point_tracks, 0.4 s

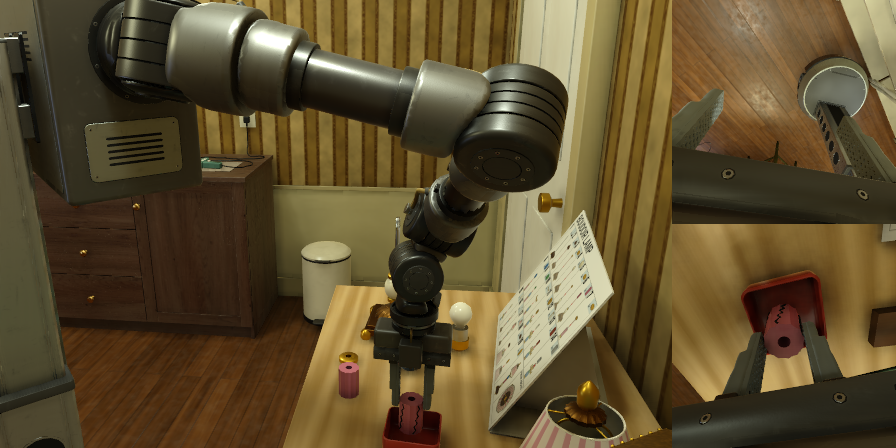R 115 264 877, 1 95 30, 97 6 -22, 36. L -405 -342 1382, 1 95 30, 59 24 -77, 110. Base. Camera 1364, -1 -95 -31
0: (412.6, 325.6, 0.841)
1: (392.2, 394.3, 0.883)
2: (429.2, 398.9, 0.870)
10: (160.8, 27.4, 1.346)
11: (176.2, 81.6, 1.332)
12: (156.6, 79.0, 1.433)
base: (0.000, 0.000, 0.000)

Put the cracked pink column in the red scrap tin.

0: (411.6, 340.5, 0.849)
1: (393.2, 408.2, 0.891)
2: (427.3, 412.4, 0.879)
10: (161.0, 27.4, 1.346)
11: (176.3, 81.6, 1.332)
12: (156.7, 79.0, 1.433)
